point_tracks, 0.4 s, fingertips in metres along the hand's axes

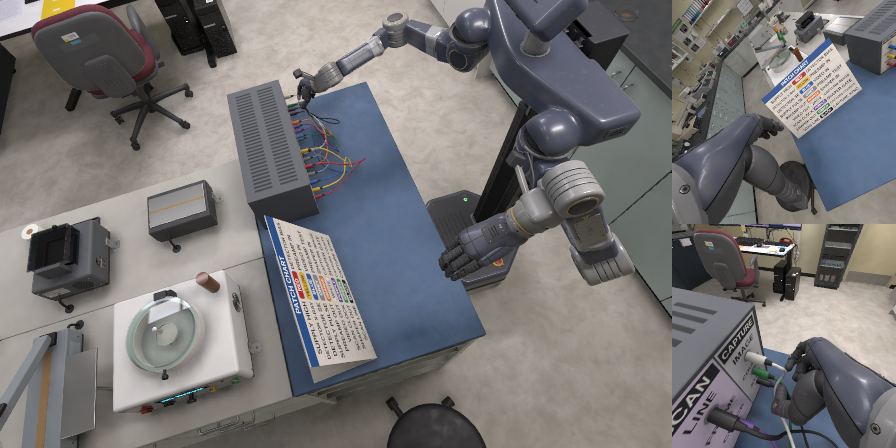R -141 -468 1450, -39 60 70, -26 -80 54, 12, tips 17 28 107, 17 66 107, 6 43 74, -10 40 66, -22 39 59. L 277 60 762, 13 45 88, 96 -29 1, 96, tips 15 12 123, 21 -106 124, 4 -106 125, -13 -107 122, -28 -104 102. Base. Camera 1994, -12 -45 -88
0: (309.4, 75.9, 1.366)
1: (299.5, 105.4, 1.441)
2: (297.9, 100.3, 1.458)
3 thumb: (0.017, 0.028, 0.107)
4 index: (0.017, 0.066, 0.107)
5 middle: (0.006, 0.043, 0.074)
6 ring: (-0.010, 0.040, 0.066)
7 little: (-0.022, 0.039, 0.059)
10: (483.5, 226.2, 0.656)
11: (497.3, 244.3, 0.762)
12: (443.1, 260.6, 0.761)
13 thumb: (0.015, 0.012, 0.123)
14 index: (0.021, -0.106, 0.124)
15 middle: (0.004, -0.106, 0.125)
16 ring: (-0.013, -0.107, 0.122)
17 little: (-0.028, -0.104, 0.102)
base: (0.000, 0.000, 0.000)

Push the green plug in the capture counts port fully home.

0: (302.7, 79.4, 1.370)
1: (293.2, 108.6, 1.445)
2: (291.6, 103.5, 1.462)
3 thumb: (0.018, 0.028, 0.107)
4 index: (0.018, 0.067, 0.107)
7 little: (-0.021, 0.039, 0.059)
10: (483.7, 226.0, 0.656)
11: (497.5, 244.1, 0.762)
12: (443.4, 260.4, 0.761)
